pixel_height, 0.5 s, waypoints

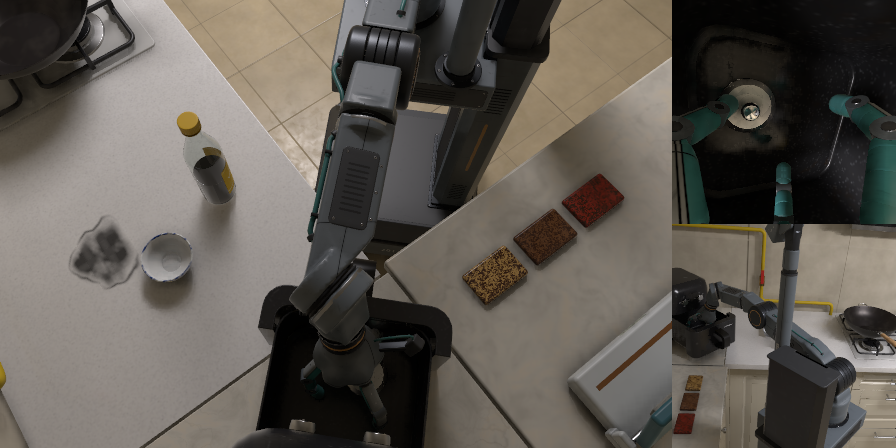R 24 869 87, 14 93 -35, -50 -24 -83, 99, tips 0 -58 147, 50 28 147, -50 28 147. Camera 954, -1 93 37, 100 1 0

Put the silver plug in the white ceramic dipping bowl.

R356388071500500500489t500506500i496498500m504498500
